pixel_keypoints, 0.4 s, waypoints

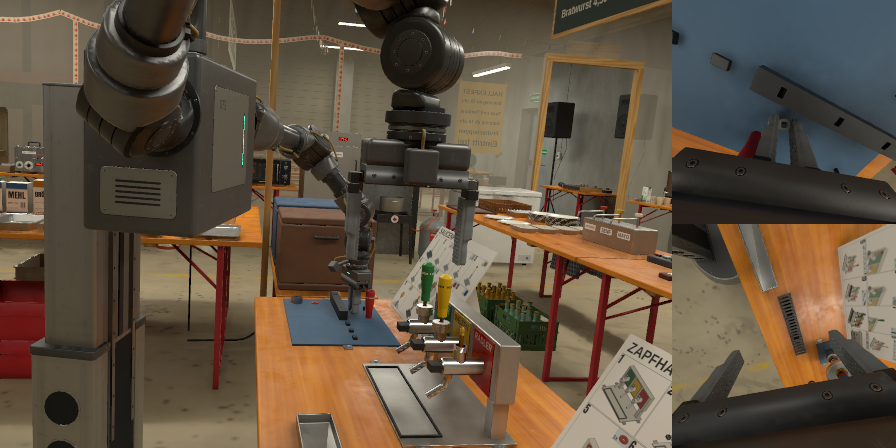R 78 30 634, -7 99 15, 99 5 9, 110. L 52 248 1688, -7 99 15, -39 -16 91, 15. Base. Camera 1287, 7 -99 -15

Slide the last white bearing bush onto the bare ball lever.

R578377499511535499625544500 L525540459521601457523604460 B500500499
